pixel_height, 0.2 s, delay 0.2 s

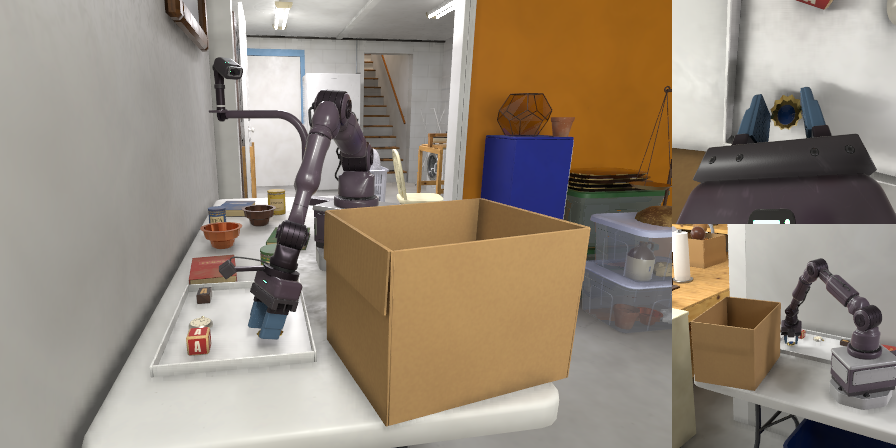R -136 385 730, -29 93 -20, -57 0 82, 40. Camera 424, 0 24 97, 100 0 0

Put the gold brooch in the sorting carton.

R263309073500500500495
